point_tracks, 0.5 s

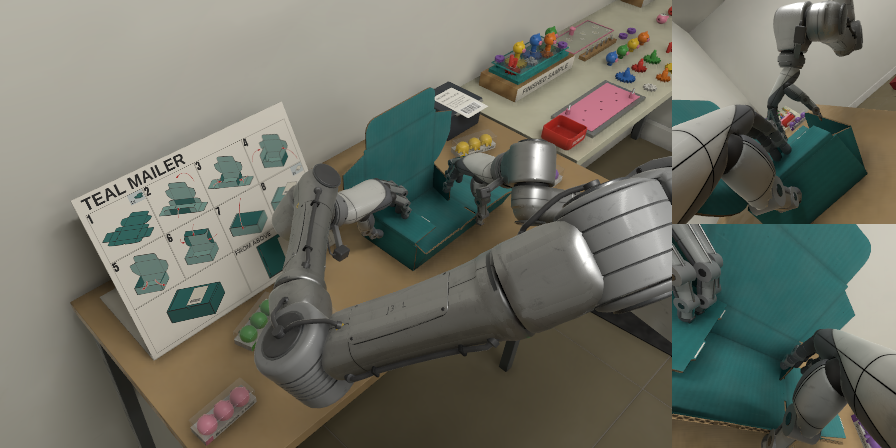R 259 -45 1311, -7 64 77, -44 -71 55, 93, tips 10 -2 133, 24 100 138, 6 114 134, -11 109 131. L 105 -4 1247, 40 38 84, -71 71 1, 44, tips 14 -20 134, 25 -80 135, 6 -80 135, -11 -81 132. Base. Camera 916, 0 -73 -68
0: (476.3, 158.7, 1.219)
1: (477.8, 220.4, 1.280)
2: (447.6, 181.9, 1.342)
3: (0.010, -0.002, 0.133)
4: (0.024, 0.100, 0.138)
5: (0.006, 0.114, 0.134)
6: (-0.011, 0.109, 0.131)
10: (367.3, 195.3, 1.147)
11: (377.6, 232.8, 1.248)
12: (401.0, 209.5, 1.247)
13: (0.014, -0.020, 0.134)
14: (0.025, -0.080, 0.135)
15: (0.006, -0.080, 0.135)
16: (-0.011, -0.081, 0.132)
base: (0.000, 0.000, 0.000)

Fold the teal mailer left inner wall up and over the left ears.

0: (473.9, 158.4, 1.222)
1: (477.5, 222.4, 1.279)
2: (445.0, 180.6, 1.349)
3: (0.008, -0.015, 0.131)
4: (0.024, 0.113, 0.135)
5: (0.007, 0.114, 0.135)
6: (-0.011, 0.114, 0.131)
10: (368.3, 198.8, 1.153)
11: (378.4, 236.4, 1.253)
12: (400.9, 214.6, 1.253)
13: (0.014, -0.021, 0.134)
14: (0.025, -0.078, 0.135)
15: (0.007, -0.076, 0.135)
16: (-0.011, -0.081, 0.131)
